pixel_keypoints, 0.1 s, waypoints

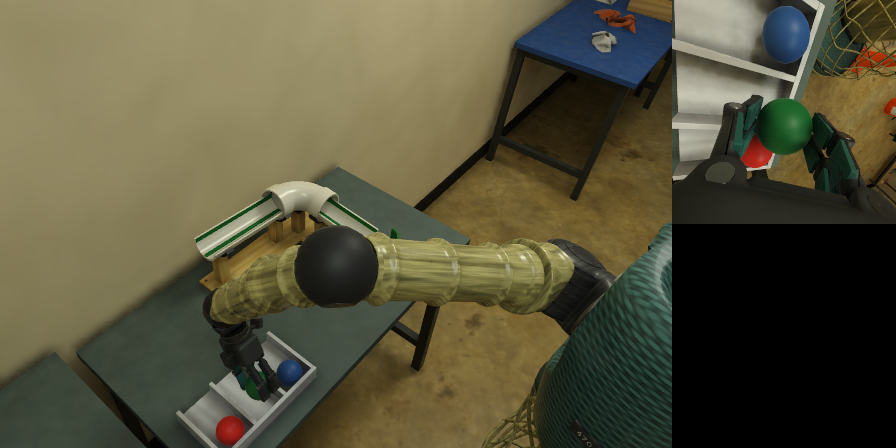R -181 373 1255, 26 85 46, 73 15 -67, 63. Base. Camera 1262, 5 -72 -69

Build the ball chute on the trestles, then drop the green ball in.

R402662508409711505428727511 B500500500
